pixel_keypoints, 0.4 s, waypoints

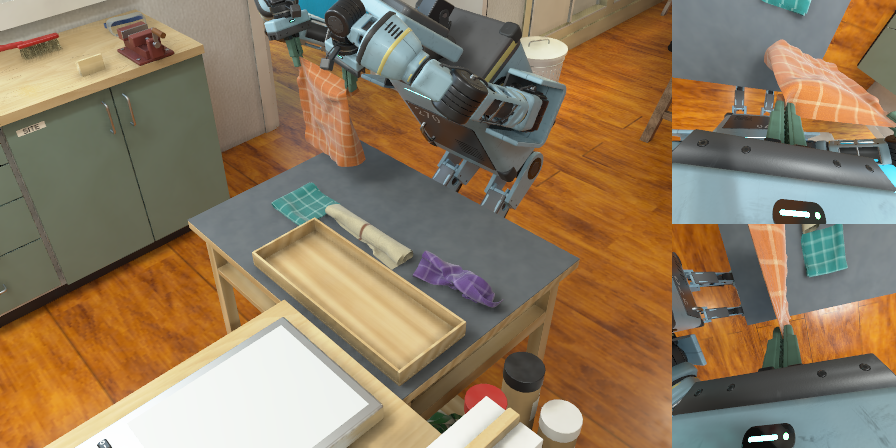R -99 -433 1754, 26 88 39, -76 44 -48, 2. L 36 -342 1625, 8 57 82, -68 -58 46, 3. Base. Camera 1890, -6 -79 -62

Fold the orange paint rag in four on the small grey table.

R449189500466254501458259499 L512236500510289501519297499 B500500500
